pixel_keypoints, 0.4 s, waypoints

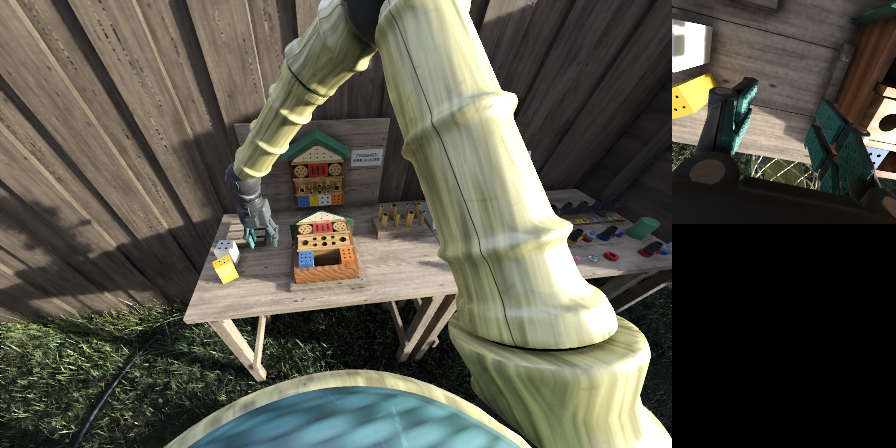R -239 52 744, 1 75 66, 100 -4 3, 62. Base. Camera 669, 0 -74 -67

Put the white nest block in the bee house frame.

R371478527371520526398519524 B500500500
